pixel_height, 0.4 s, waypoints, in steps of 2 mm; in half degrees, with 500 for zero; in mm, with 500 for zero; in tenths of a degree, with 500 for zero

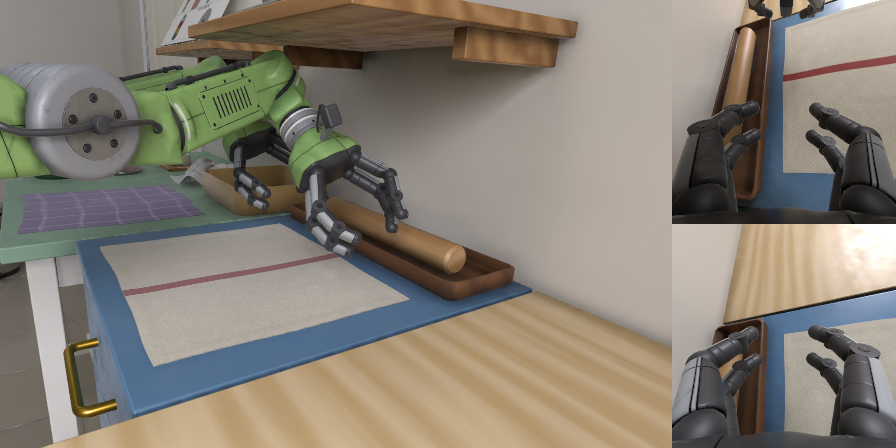R 51 168 560, 56 66 -50, -81 30 -51, 55, tips 18 -36 147, 18 35 147, -18 35 147, -18 -35 147. L -83 168 771, 57 66 -50, -80 30 -51, 55, tips 18 36 147, 18 -36 147, -18 -36 147, -18 35 147. Base. Camera 1049, 1 28 96, 100 -4 0

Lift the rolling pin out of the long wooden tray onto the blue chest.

R426222438500500502501t500500500i500500500m500500500r500500500 L330186438499501502500t500500500i500500500m500500500r500500500
